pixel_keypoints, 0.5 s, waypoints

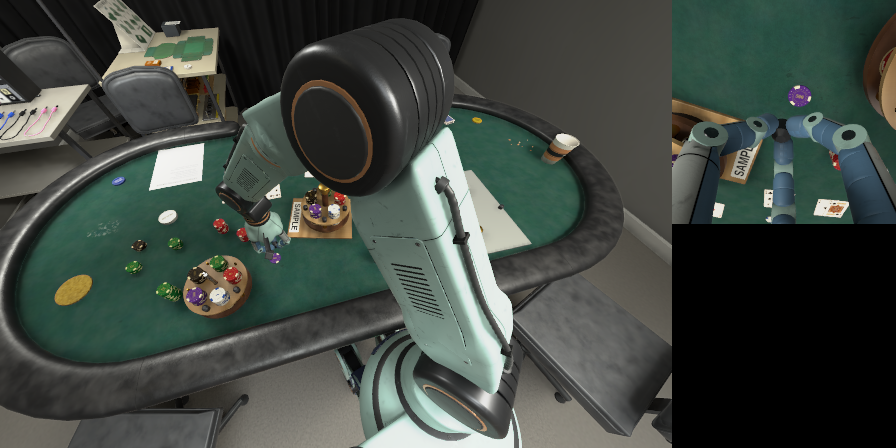R -183 60 665, 2 52 86, -98 -15 11, 10, tips 0 -14 145, 9 6 145, -12 7 146. Base. Camera 1477, 0 -56 -83

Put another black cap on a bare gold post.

R380514460403544469396542466t500519489i479488485m523483482 B500500500
